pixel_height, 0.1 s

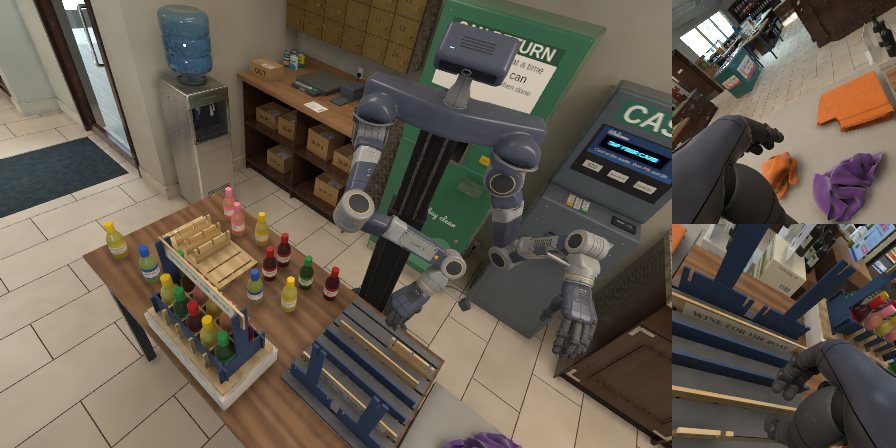R 318 829 503, -2 100 2, -86 -1 -51, 23, tips 15 28 125, 24 65 125, 7 66 125, -10 40 66, -22 39 60. L 651 666 411, -7 97 -23, 29 24 93, 96, tips 15 12 123, 21 -106 124, 4 -106 125, -13 -107 122, -28 -104 102. Base. Camera 1013, 11 67 73, 99 -15 0

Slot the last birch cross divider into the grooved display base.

R413331172499487499499t500500500i500500500m500501500r500500500l500500500 L550332347500500500500 B500500500
